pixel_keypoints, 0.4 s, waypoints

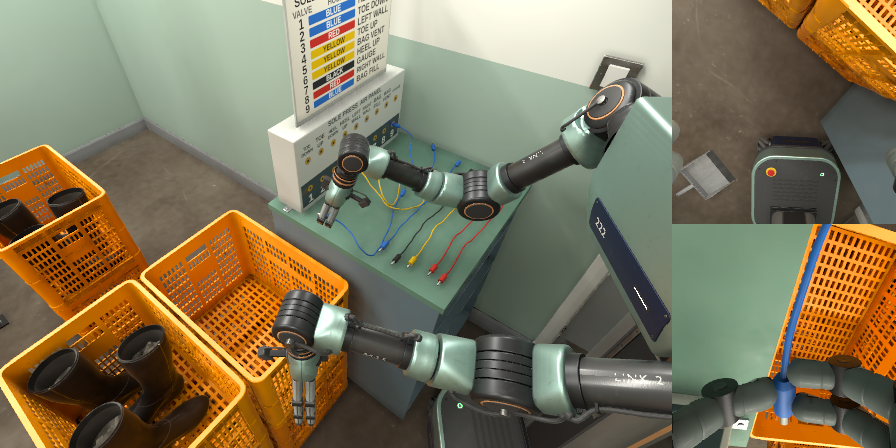R -20 -16 1041, -26 61 75, -37 66 -66, 6, tips 0 -13 129, 12 10 130, -12 12 131. L -53 312 768, 2 70 72, 6 -72 69, 126, tips 0 75 145, 12 -74 147, -12 -74 147. Base. Camera 823, -2 -69 -72

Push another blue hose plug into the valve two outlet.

R508411580500450575497455583t500514491i500489494m500486492 L468689500 B500500500
